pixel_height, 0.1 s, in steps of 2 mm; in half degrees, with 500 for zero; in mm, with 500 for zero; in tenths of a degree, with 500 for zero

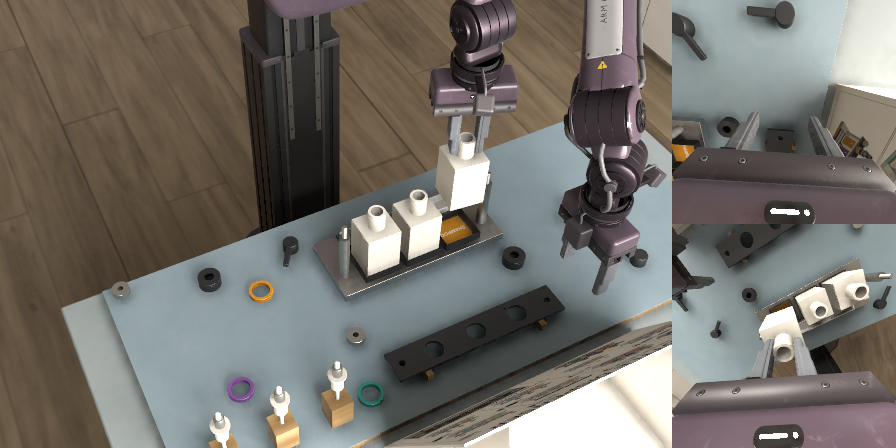R 179 864 928, 0 100 0, -100 0 -8, 25. L 354 1004 813, 0 100 0, 44 0 -90, 66. Base. Camera 1933, 0 74 67, 100 1 0

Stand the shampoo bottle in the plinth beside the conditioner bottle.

R462160517500488500489 L583267464 B500500500
